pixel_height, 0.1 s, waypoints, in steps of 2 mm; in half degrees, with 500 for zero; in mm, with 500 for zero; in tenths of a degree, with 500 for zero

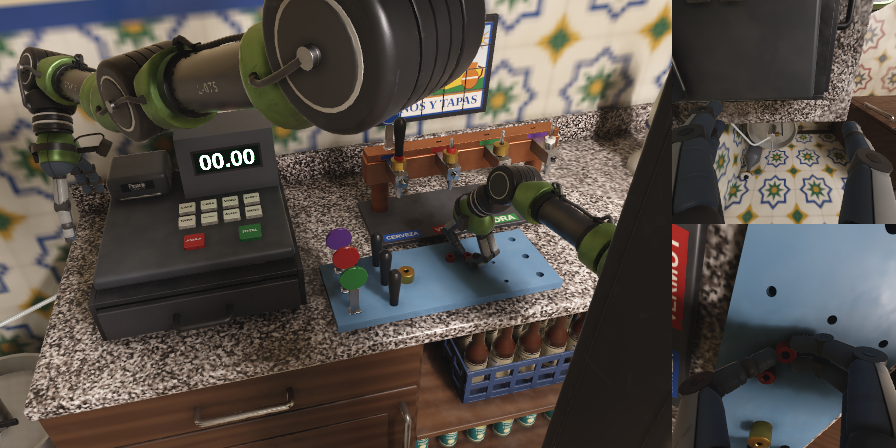R 250 764 878, -2 100 2, 67 3 -74, 12, tips 0 -15 129, 12 15 131, -12 14 131. L -478 537 785, 0 100 0, 9 0 -100, 126, tips 0 75 145, 12 -74 147, -12 -74 147. Base. Camera 1687, -2 60 80, 100 4 0

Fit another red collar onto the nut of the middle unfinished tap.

R475223494500498500497t500502499i500498500m500499499 L081207575500499500500 B500500500
